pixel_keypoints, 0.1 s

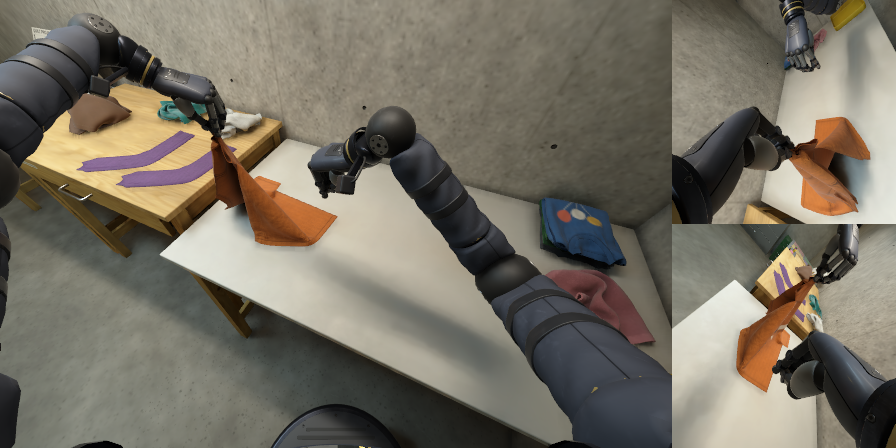R -18 -72 574, 0 50 87, -86 -44 25, 0, tips 13 50 117, 24 49 125, 2 50 126, -13 51 122, -28 53 109. L -274 -214 592, 13 51 85, -99 14 7, 0, tips 13 -42 124, 22 -50 126, 5 -48 126, -13 -47 121, -28 -49 109. Base. Head 0 49. Camera 646, 0 -66 -75

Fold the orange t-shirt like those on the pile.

R490392493496454495488449495t496494502i500502500m501500499r500500500l500500500 L346282493375361494384359494t507463479i496523489m500511494r500500500l500500500 B504500503
